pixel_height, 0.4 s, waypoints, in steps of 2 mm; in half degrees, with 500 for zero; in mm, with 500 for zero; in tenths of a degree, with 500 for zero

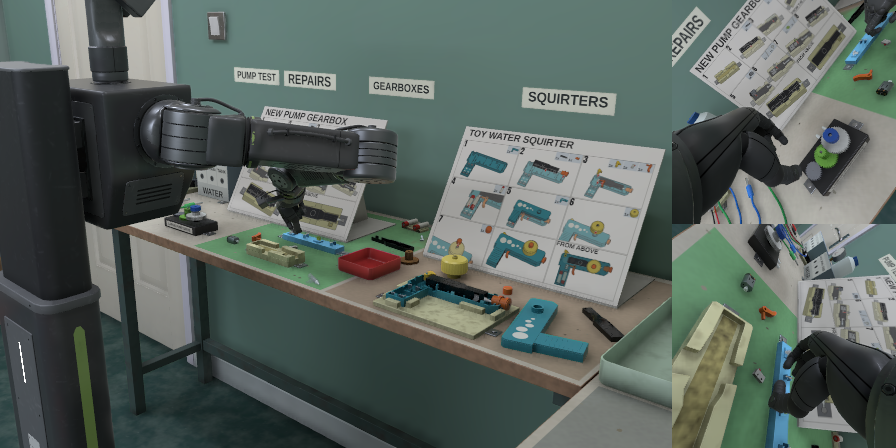R -98 482 1541, 29 95 11, -37 0 93, 9, tips 14 24 90, 15 55 91, 5 36 62, -8 34 56, -17 33 50. L -405 387 1726, 0 100 0, -85 0 -53, 20, tips 13 -17 104, 13 -62 105, 5 -37 62, -8 -34 55, -18 -33 50. Base. Camera 1323, 0 29 96, 100 1 0

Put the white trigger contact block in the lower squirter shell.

R295248400500503500501t500499500i500500500m500501500r500500500l500500500 L176174468500500500501t500500500i500501500m500500500l499500499 B500500500
